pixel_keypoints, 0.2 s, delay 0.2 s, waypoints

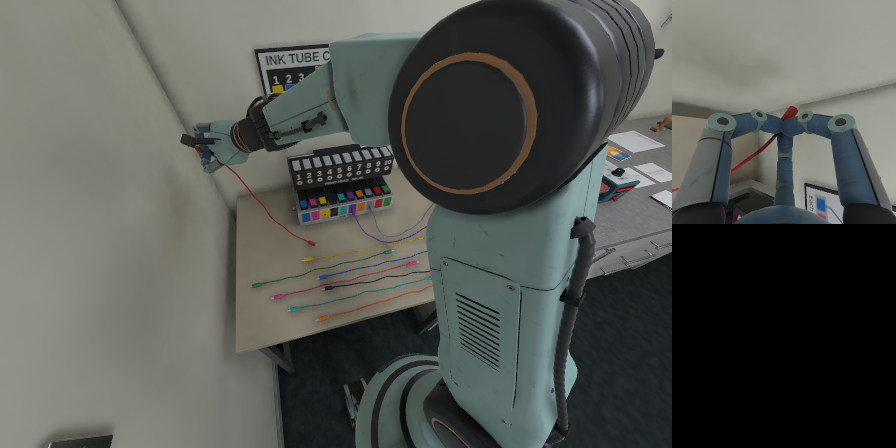R -308 -171 548, -82 1 57, 14 -97 21, 1, tips 0 -10 132, 5 3 130, -8 6 132. Base. Head -14 52. Camera 1556, 0 -62 -78

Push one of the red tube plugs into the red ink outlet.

R395352442365366454367358450t500507495i493496495m510493492 B500500500 E497499
